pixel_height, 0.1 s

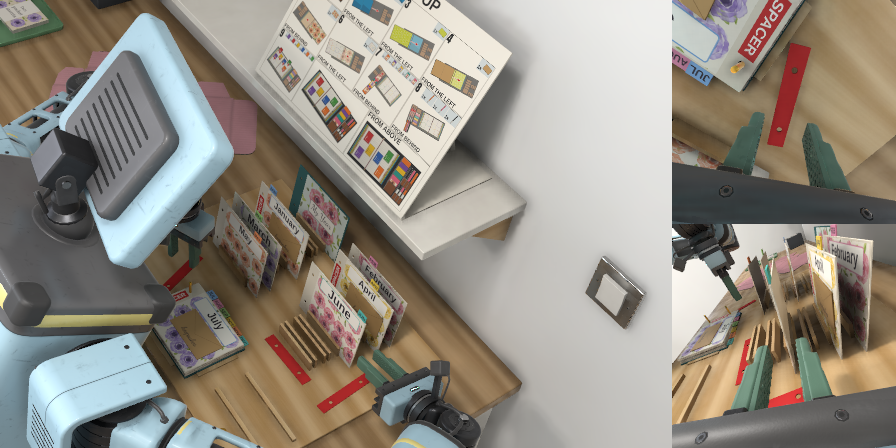R 197 1307 936, -59 17 79, 81 16 56, 24. L -149 1326 1166, 1 100 1, -85 0 52, 38. Base. Camera 1380, 7 72 69, 99 -10 0

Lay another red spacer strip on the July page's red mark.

R371360072501500499500 L182254054500500500500 B500500500
